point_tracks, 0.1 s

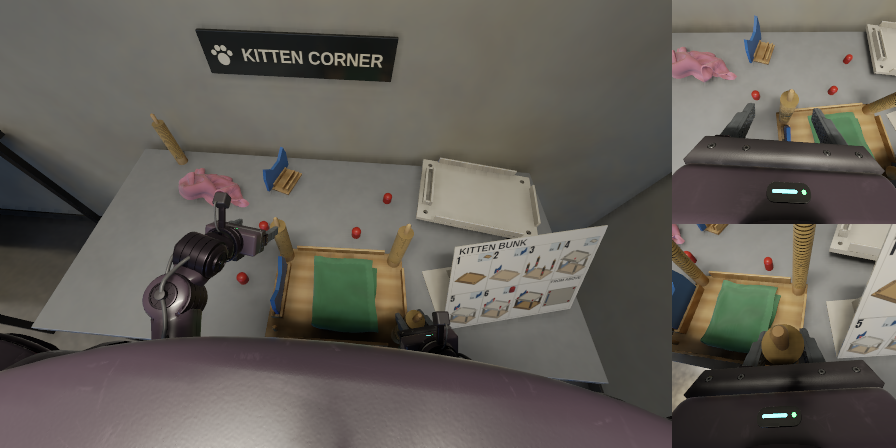R 178 225 659, -11 -22 97, 99 -14 9, 43. L -194 9 664, 17 -21 96, 97 20 -12, 82. Base. Camera 877, 0 -52 -85
0: (431.6, 349.4, 0.543)
1: (396.1, 318.3, 0.656)
2: (421.5, 314.0, 0.662)
10: (228.4, 240.0, 0.548)
11: (275.0, 230.8, 0.657)
12: (235.7, 222.3, 0.670)
base: (0.000, 0.000, 0.000)

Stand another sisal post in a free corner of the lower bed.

0: (430.9, 349.7, 0.547)
1: (397.9, 318.4, 0.661)
2: (419.3, 314.8, 0.665)
10: (228.4, 240.0, 0.548)
11: (275.1, 230.8, 0.657)
12: (235.7, 222.3, 0.670)
